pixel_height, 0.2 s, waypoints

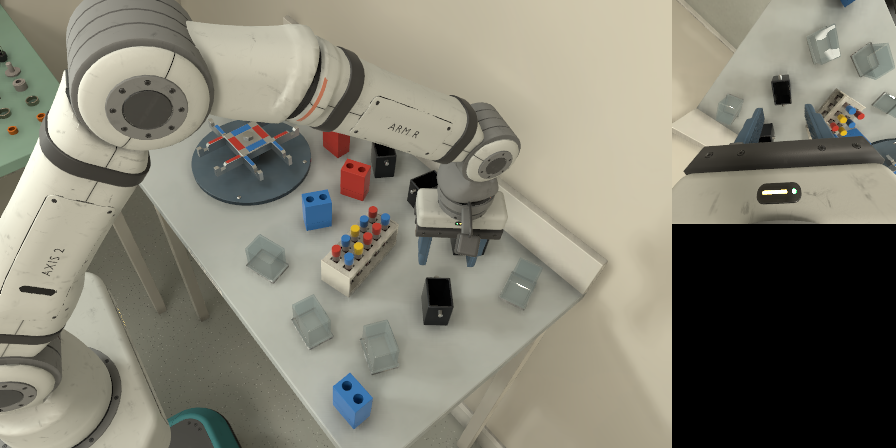R 164 656 459, 0 100 0, -100 0 4, 58. Base. Camera 818, 0 79 62, 100 -1 0

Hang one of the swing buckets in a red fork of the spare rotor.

R444270124500498500500 B500500500
